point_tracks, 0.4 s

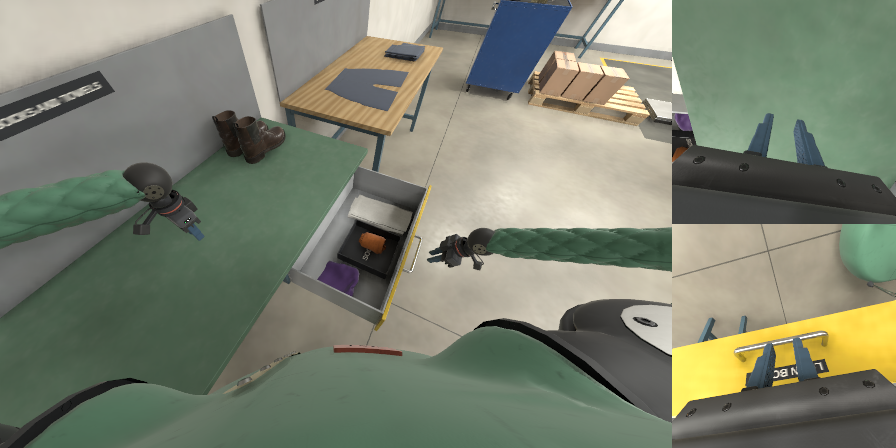R 378 128 883, -42 35 84, -44 73 -52, 26. L -426 27 678, 0 58 81, -83 -46 33, 30. Base. Head -8 54. Camera 918, 0 -58 -81
0: (457.9, 247.8, 0.782)
1: (432.2, 250.9, 0.895)
2: (429.7, 260.2, 0.871)
10: (170.7, 206.4, 0.581)
11: (189.2, 228.0, 0.687)
12: (199.4, 235.8, 0.670)
base: (0.000, 0.000, 0.000)
head: (-0.140, 0.942)

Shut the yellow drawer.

0: (443.4, 249.7, 0.847)
1: (421.3, 252.4, 0.960)
2: (418.7, 261.1, 0.936)
10: (170.5, 206.6, 0.580)
11: (189.1, 228.2, 0.686)
12: (199.3, 236.0, 0.670)
